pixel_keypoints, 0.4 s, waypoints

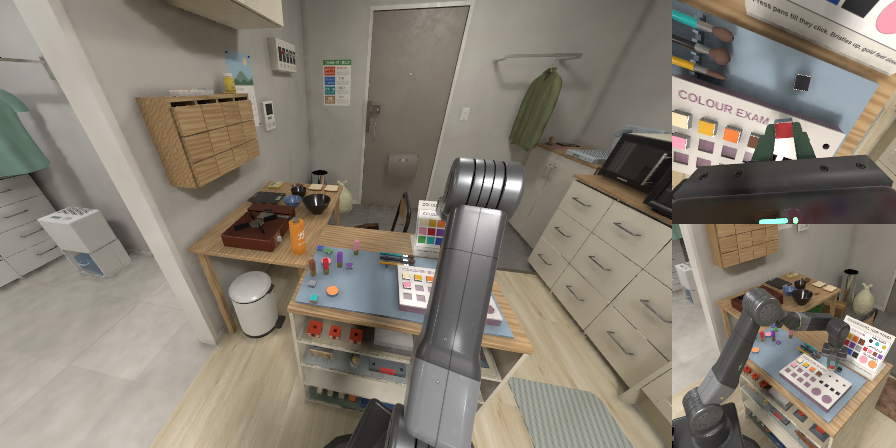R 422 148 814, 1 85 52, 97 -13 20, 25. Base. Camera 639, 0 -85 -52

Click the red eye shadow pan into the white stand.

R604529443594569453599570441 B500500500
